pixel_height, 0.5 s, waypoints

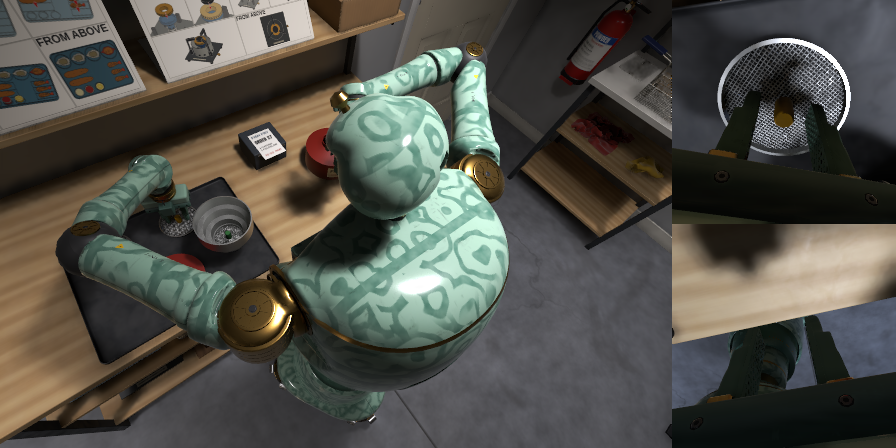R 102 686 582, 1 100 0, 81 0 59, 36. L -364 874 502, 1 100 0, 96 -1 28, 40. Base. Camera 900, 10 86 50, 99 -11 0

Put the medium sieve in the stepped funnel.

R344165214 L176215031500500500460
